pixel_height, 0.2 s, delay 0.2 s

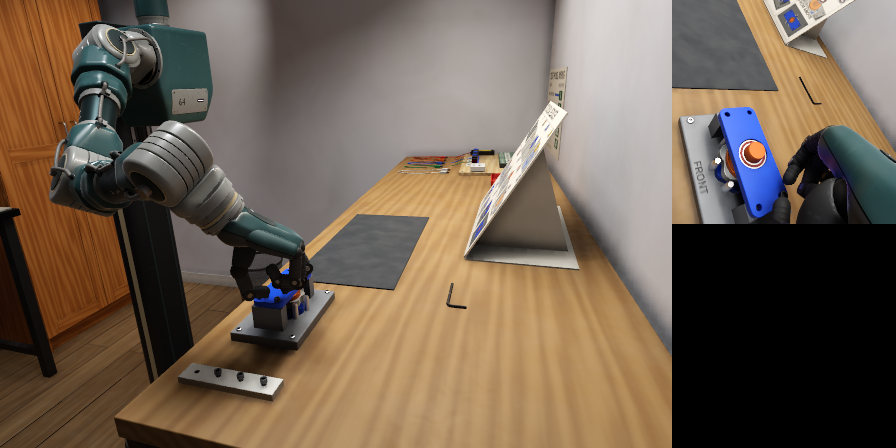R -94 261 519, 0 100 0, 93 0 37, 5, tips 18 32 106, 18 61 107, 6 43 74, -10 40 66, -21 39 59. Base. Camera 318, -2 30 96, 100 6 0

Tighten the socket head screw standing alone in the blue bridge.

R278294065501482500497t500503499i500496499m500500499r500501499l500500499 B500500500
